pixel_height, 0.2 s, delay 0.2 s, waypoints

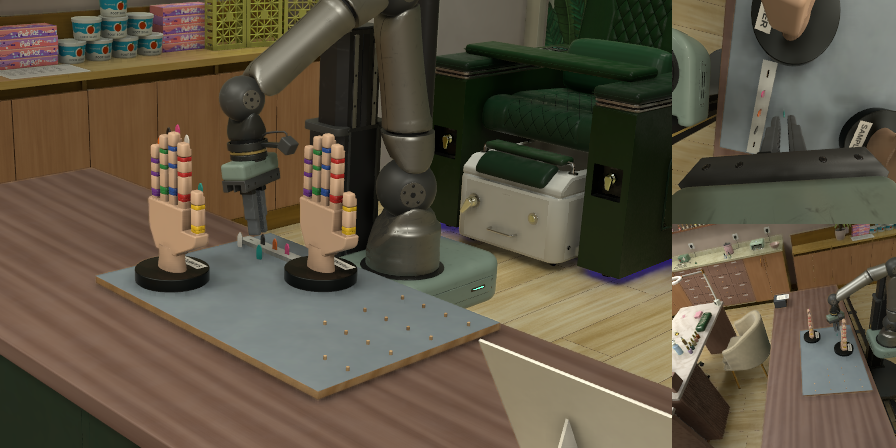R -117 596 1844, 13 99 -7, -48 0 -88, 10. Base. Camera 670, 1 30 95, 100 -3 0

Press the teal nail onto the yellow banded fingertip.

R258229068508500515503 B500500500
